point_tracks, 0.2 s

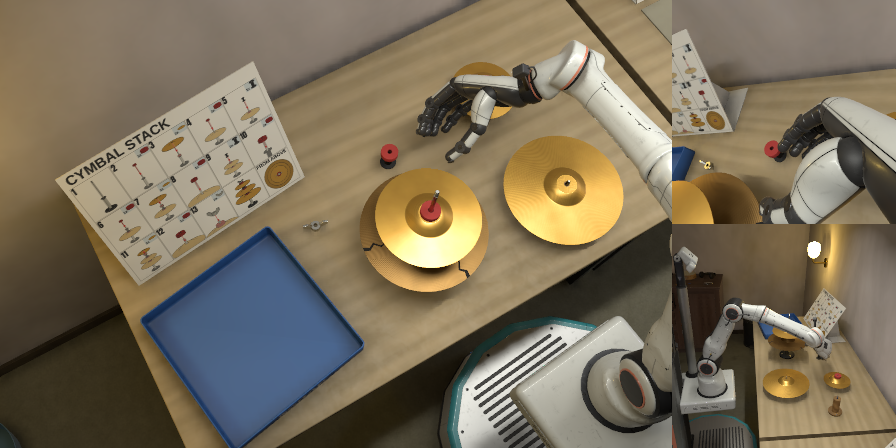R 210 -171 1349, -55 76 35, -50 -63 59, 73, tips 21 20 177, 30 112 178, 6 117 178, -18 120 173, -39 115 155. Camera 1335, 0 -35 -94
0: (474.8, 90.1, 1.306)
1: (452.0, 152.1, 1.321)
2: (424.9, 126.5, 1.376)
3: (0.021, 0.020, 0.177)
4: (0.030, 0.112, 0.178)
5: (0.006, 0.117, 0.178)
6: (-0.018, 0.120, 0.173)
7: (-0.039, 0.115, 0.155)

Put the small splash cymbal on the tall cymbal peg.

0: (485.7, 93.7, 1.297)
1: (456.7, 151.8, 1.306)
2: (436.9, 132.9, 1.358)
3: (0.021, 0.028, 0.177)
4: (0.030, 0.100, 0.178)
5: (0.006, 0.105, 0.178)
6: (-0.018, 0.108, 0.173)
7: (-0.039, 0.103, 0.155)
